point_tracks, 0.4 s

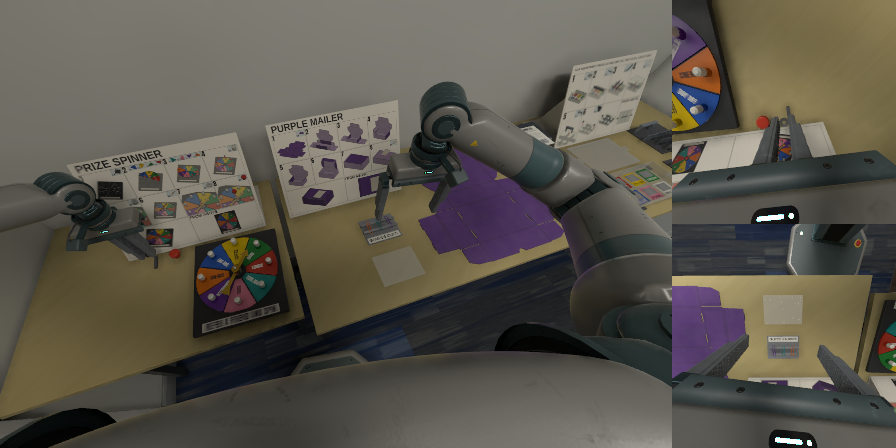R 171 -34 620, 0 56 83, -99 14 -9, 128. L -538 83 720, 0 55 83, -95 26 -18, 17. Base. Camera 1517, 0 -55 -83
0: (418.7, 174.0, 0.520)
1: (434.0, 205.2, 0.627)
2: (375.8, 213.3, 0.613)
10: (114.7, 229.6, 0.621)
11: (138.2, 254.0, 0.717)
12: (152.2, 250.3, 0.724)
base: (0.000, 0.000, 0.000)

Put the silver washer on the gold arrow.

0: (418.6, 174.0, 0.520)
1: (433.9, 205.2, 0.627)
2: (375.7, 213.3, 0.613)
10: (120.4, 228.0, 0.609)
11: (146.8, 252.2, 0.707)
12: (154.6, 250.2, 0.711)
